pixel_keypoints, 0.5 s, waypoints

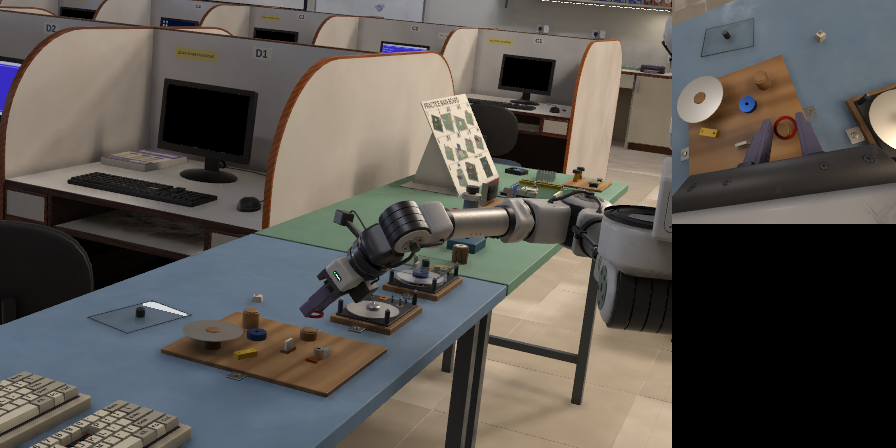R -35 135 1640, -63 59 51, 53 -15 83, 32. Camera 578, 8 -97 -23

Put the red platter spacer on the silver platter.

R563529550517587561535582553
